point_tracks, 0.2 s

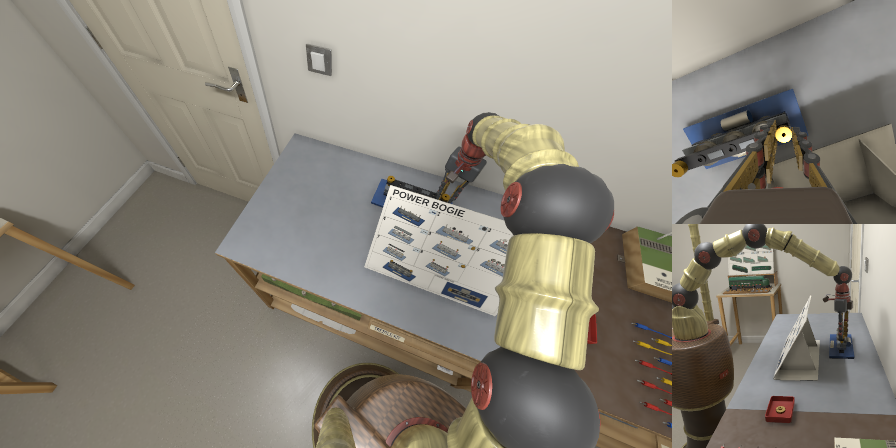R 372 -98 939, 0 49 87, 76 57 -32, 23. Base. Camera 885, 0 -49 -87
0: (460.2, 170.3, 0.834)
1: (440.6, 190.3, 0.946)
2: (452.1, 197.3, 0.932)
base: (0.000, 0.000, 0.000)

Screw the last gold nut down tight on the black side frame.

0: (460.2, 170.4, 0.834)
1: (443.5, 189.9, 0.947)
2: (448.6, 197.8, 0.931)
